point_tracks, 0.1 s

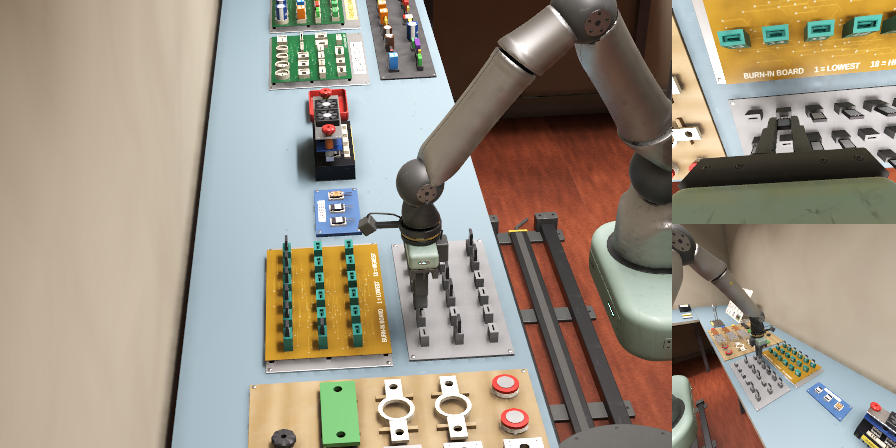R 143 122 1900, 4 84 54, -5 -53 84, 19. Base. Camera 1984, -4 -85 -53
0: (419.3, 235.9, 1.835)
1: (420.7, 301.8, 1.883)
2: (418.2, 288.4, 1.916)
base: (0.000, 0.000, 0.000)

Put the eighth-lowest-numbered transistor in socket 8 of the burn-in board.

0: (418.2, 222.5, 1.822)
1: (419.1, 286.0, 1.877)
2: (417.8, 279.2, 1.894)
